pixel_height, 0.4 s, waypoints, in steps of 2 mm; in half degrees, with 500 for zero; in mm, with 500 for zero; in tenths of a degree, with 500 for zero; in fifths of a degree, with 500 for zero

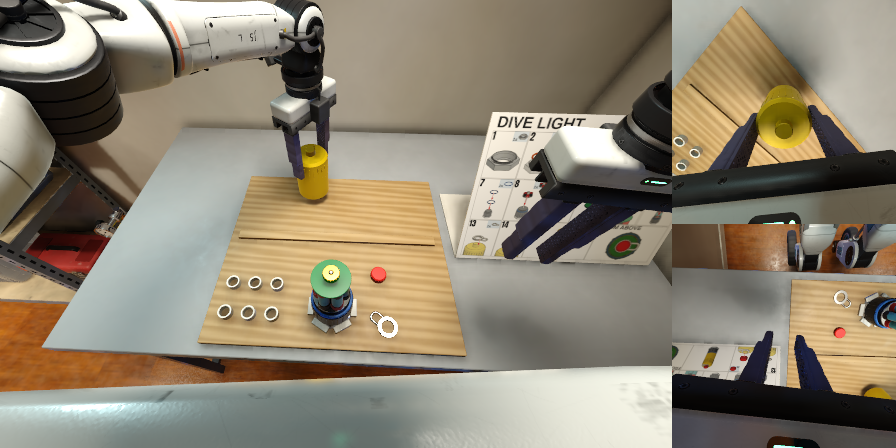R 256 299 168, 0 100 0, -99 0 16, 34. L -56 400 452, 0 100 0, 60 0 80, 75. Base. Head -2 55. Camera 1323, 0 82 57, 100 0 0

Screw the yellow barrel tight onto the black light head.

R529249512 L314166506500500500487 B500500500 E501500
